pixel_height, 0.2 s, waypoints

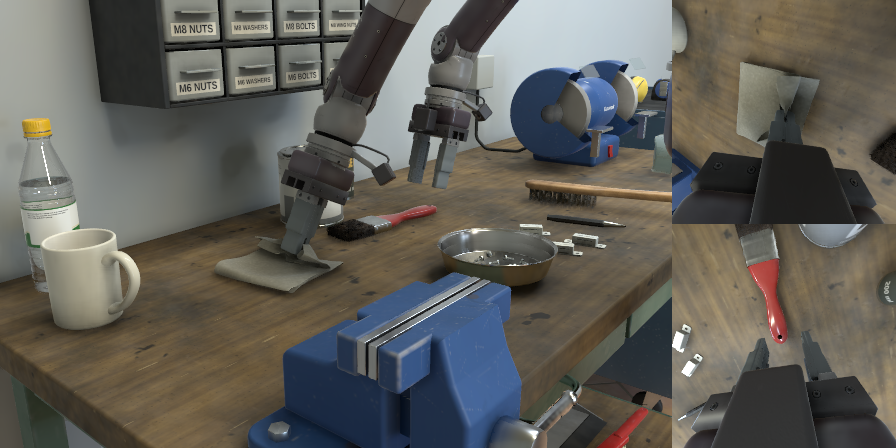R 152 259 1114, -21 96 -17, -62 0 79, 48. L -63 290 867, -37 90 -23, 51 40 76, 3. Camera 319, -1 29 96, 100 2 0

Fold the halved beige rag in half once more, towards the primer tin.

R427178060500499500500 L293244029500500500497
